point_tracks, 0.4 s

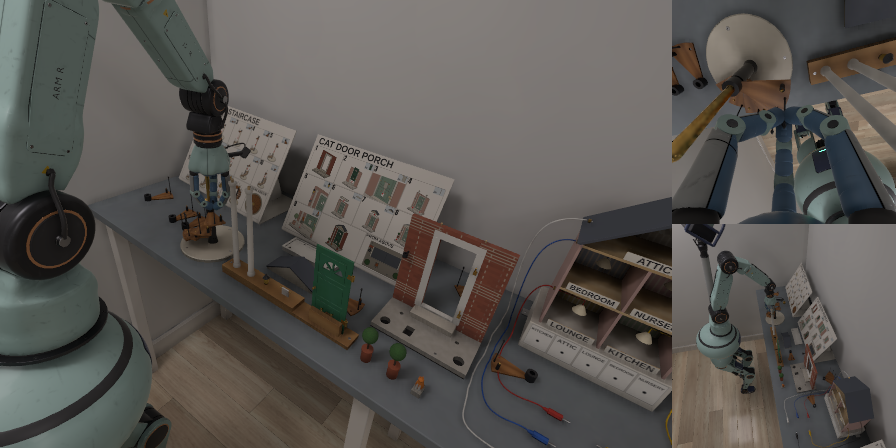R -295 -49 891, -10 85 51, 18 52 -83, 0, tips 0 -8 145, 7 4 146, -7 4 146. Base. Camera 1418, 10 -85 -52
0: (208.4, 155.3, 0.830)
1: (212.5, 200.5, 0.900)
2: (211.7, 204.5, 0.883)
3: (0.000, -0.008, 0.145)
4: (0.007, 0.004, 0.146)
5: (-0.007, 0.004, 0.146)
base: (0.000, 0.000, 0.000)

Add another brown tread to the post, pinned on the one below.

0: (208.5, 158.7, 0.833)
1: (212.5, 203.5, 0.903)
2: (211.7, 207.5, 0.886)
3: (0.000, 0.000, 0.141)
4: (-0.003, -0.002, 0.140)
5: (0.003, -0.003, 0.140)
